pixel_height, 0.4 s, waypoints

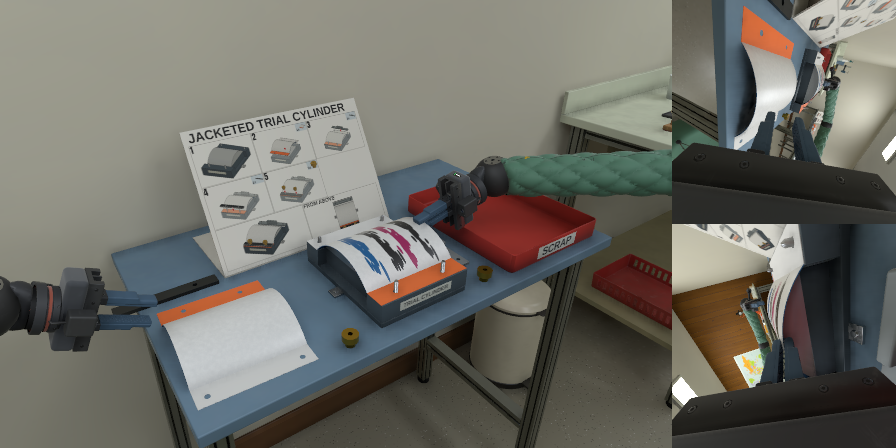R 162 505 902, -82 23 -52, 20 97 11, 4. L -301 492 615, 78 42 47, 36 -91 21, 26. Base. Camera 597, -1 49 87, 100 2 0

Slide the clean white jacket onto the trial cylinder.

R421205128489500517496 L155335054502502496500 B500500500
